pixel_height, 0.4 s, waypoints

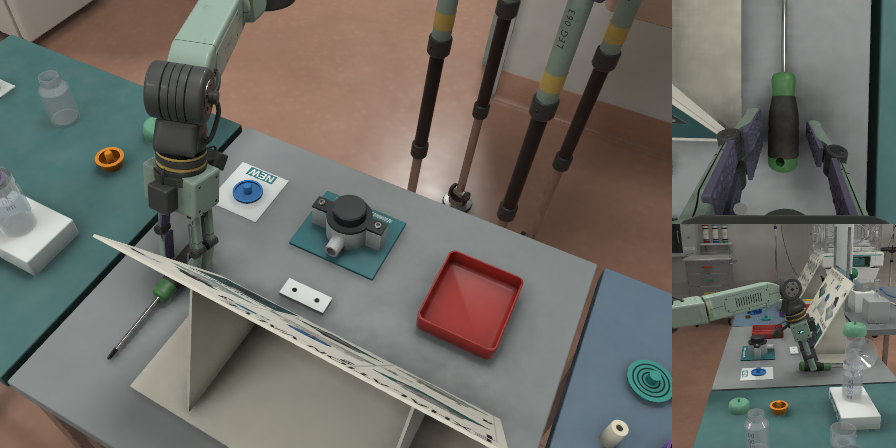R -202 701 511, -11 95 -28, -87 4 48, 46. Camera 734, 1 77 63, 100 -2 0

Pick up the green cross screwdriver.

R183261024500500500500
